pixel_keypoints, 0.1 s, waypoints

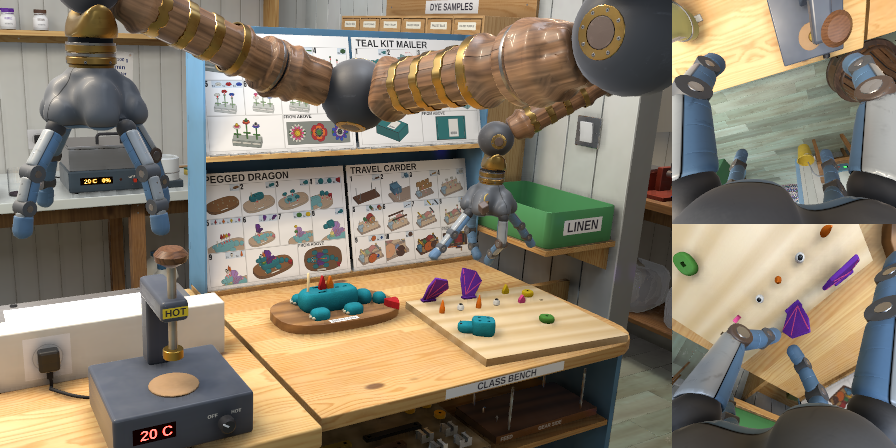R 354 76 1739, -5 96 27, -45 -27 86, 20, tips 0 -20 179, 144 0 160, 0 20 179, -146 0 158. L -308 -21 936, -4 97 26, 54 -20 82, 195, tips 0 110 179, 110 0 179, 0 -110 179, -110 0 179. Base. Camera 1490, 4 -97 -26

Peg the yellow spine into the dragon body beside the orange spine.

R671494518672569516660559519t500500500i503500497m500500500r500500500 L259337500325455500191499500 B500501500
